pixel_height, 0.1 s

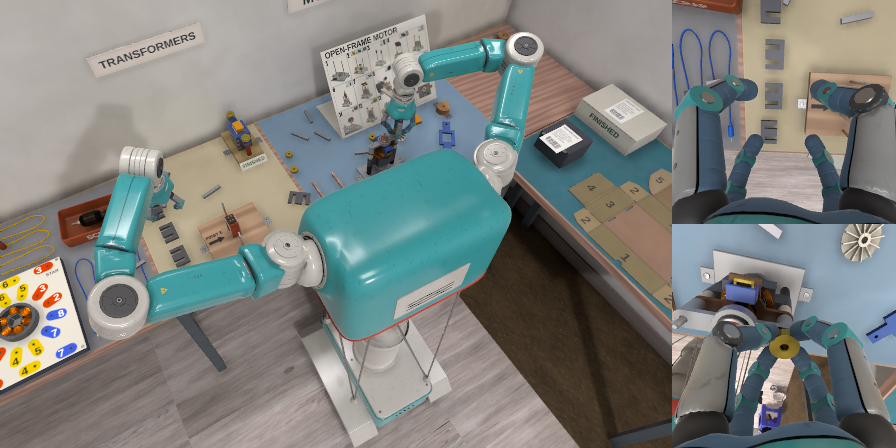R 191 977 956, -1 100 -1, 100 1 -6, 19, tips 0 -15 122, 16 0 123, 0 17 123, -16 0 123. L -416 898 638, -18 95 26, 23 -22 95, 60, tips 0 37 123, 37 0 123, 0 -37 123, -37 0 123. Base. Camera 1128, 1 84 54, 100 -1 0

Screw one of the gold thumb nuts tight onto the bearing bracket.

R396130152500559500485t500511494i481499489m499481490r520499489 L160201230500500500499t500501501i500500500m500500500r500500500 B500500500
